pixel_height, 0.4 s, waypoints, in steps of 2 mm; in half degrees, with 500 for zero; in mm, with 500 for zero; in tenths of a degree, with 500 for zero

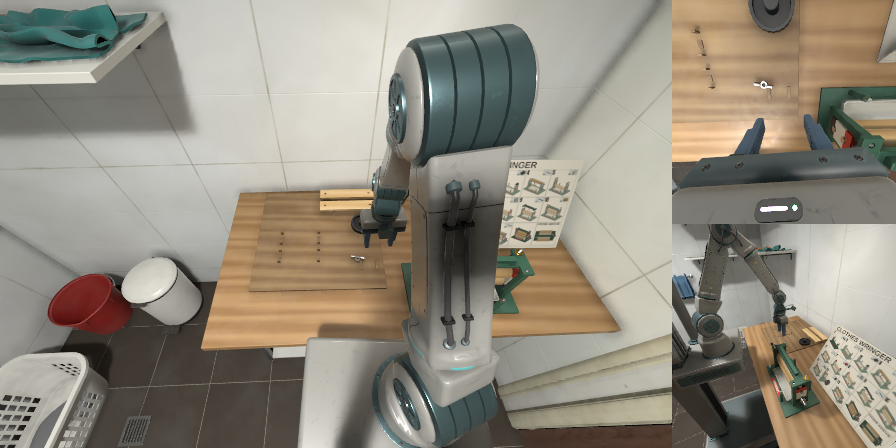R 120 625 428, 0 100 0, 100 0 8, 56. Base. Camera 1566, 0 78 62, 100 0 0

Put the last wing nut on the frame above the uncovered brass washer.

R357249426501529501500 B500500500
